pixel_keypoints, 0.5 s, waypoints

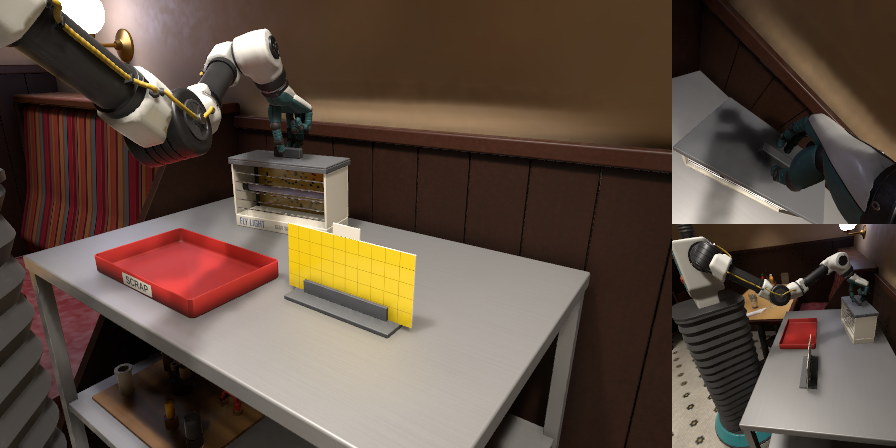R -108 -173 1058, 2 95 32, 48 -29 83, 27, tips 15 26 125, 24 68 126, 6 67 125, -10 41 66, -21 39 60. Base. Camera 367, -2 -95 -32

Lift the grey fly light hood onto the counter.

R448303501446389505455384497t500506500i500494500m500495500l500500500 B500500500
